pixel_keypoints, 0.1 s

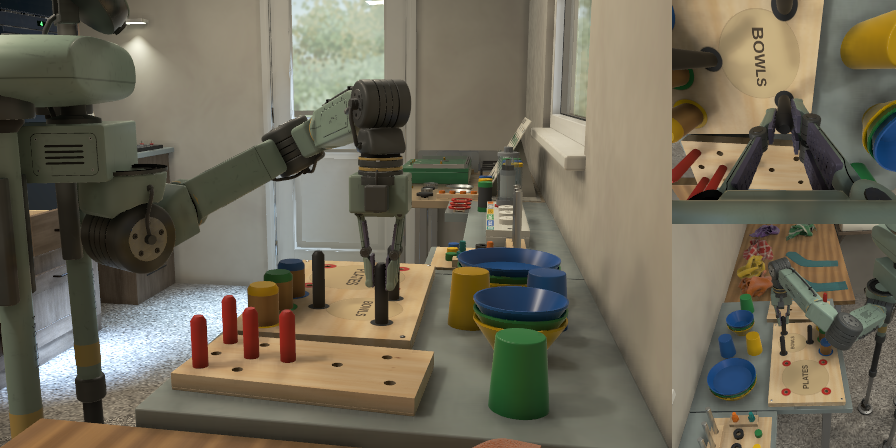R 66 74 1031, 2 98 17, 98 2 -21, 18. Base. Camera 351, -1 -98 -18

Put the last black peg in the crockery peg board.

R543452500534573499554575501
